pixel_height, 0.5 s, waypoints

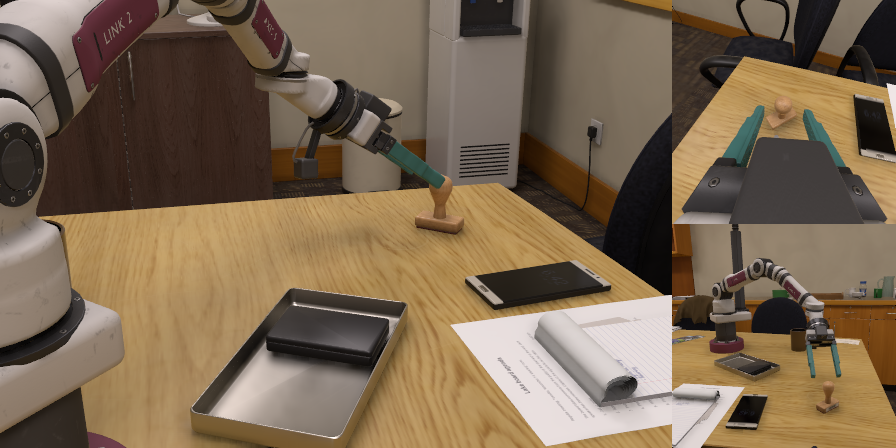R 108 341 1039, 71 62 34, 43 0 -90, 57. Camera 428, 0 37 93, 100 1 0

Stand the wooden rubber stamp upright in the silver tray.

R436184065500500499489
